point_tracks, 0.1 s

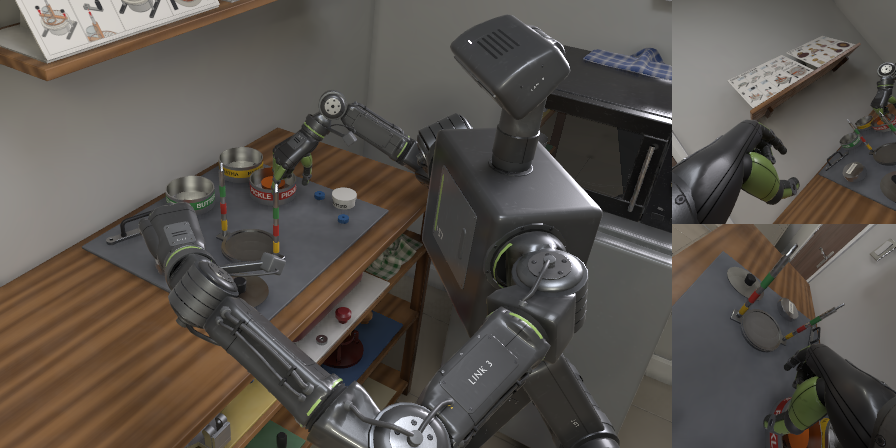R -111 -93 1618, -15 74 66, -80 30 -51, 49, tips 15 3 124, 15 90 126, 6 44 74, -10 40 66, -22 39 59. L -239 24 999, -33 21 92, 27 95 -12, 23, tips 15 -20 125, 15 -74 125, 6 -43 74, -9 -40 66, -21 -39 60. Base. Camera 933, 5 -83 -56
0: (294.3, 144.2, 1.540)
1: (300.9, 181.0, 1.636)
2: (277.0, 188.5, 1.601)
3: (0.015, 0.003, 0.124)
4: (0.015, 0.090, 0.126)
5: (0.006, 0.044, 0.074)
6: (-0.010, 0.040, 0.066)
7: (-0.022, 0.039, 0.059)
10: (185.9, 221.8, 0.889)
11: (179.1, 253.0, 0.996)
12: (172.1, 225.2, 1.002)
13: (0.015, -0.020, 0.125)
14: (0.015, -0.074, 0.125)
15: (0.006, -0.043, 0.074)
16: (-0.009, -0.040, 0.066)
17: (-0.021, -0.039, 0.060)
base: (0.000, 0.000, 0.000)

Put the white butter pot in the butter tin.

0: (313.1, 145.6, 1.548)
1: (321.8, 184.2, 1.639)
2: (296.3, 189.9, 1.610)
5: (0.006, 0.043, 0.073)
7: (-0.021, 0.039, 0.059)
10: (186.2, 221.4, 0.889)
11: (179.3, 252.6, 0.996)
12: (172.3, 224.9, 1.002)
14: (0.015, -0.073, 0.125)
15: (0.006, -0.044, 0.073)
